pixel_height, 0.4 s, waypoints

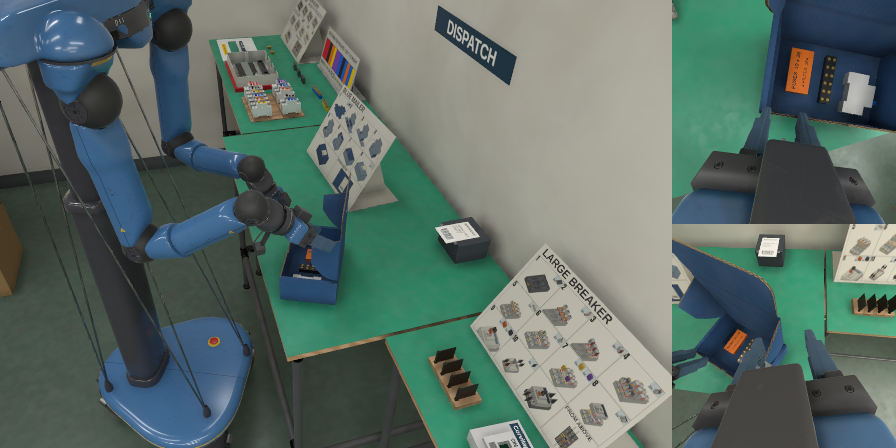R -5 818 961, 67 65 34, 52 -8 -85, 57. L -100 984 1202, 46 89 -5, -13 1 -99, 37. Base. Camera 1076, 2 63 78, 100 -4 0

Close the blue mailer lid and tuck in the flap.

R334218328442470483499 L289229086500500501501 B500500500
